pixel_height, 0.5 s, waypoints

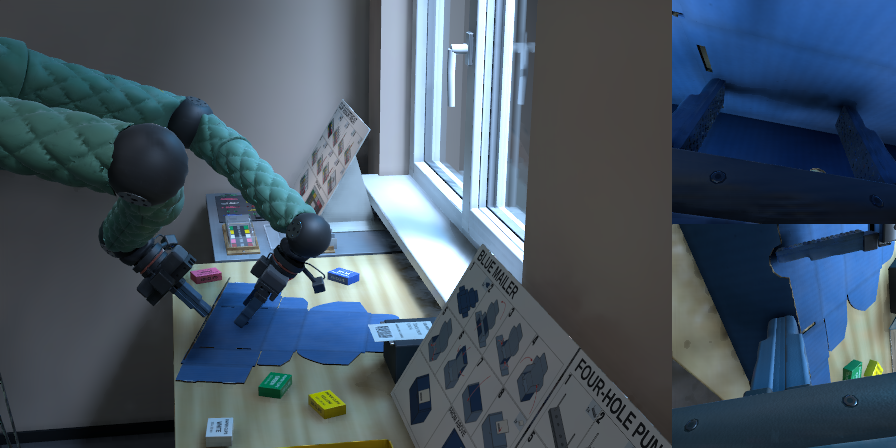R -254 740 1833, 71 70 -6, 69 -72 -6, 0. L -182 780 1921, -62 79 6, -9 0 -100, 90. Base. Camera 798, 0 30 95, 100 0 0

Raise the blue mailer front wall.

R209311051500500499501 L243315007500500499501 B500500500
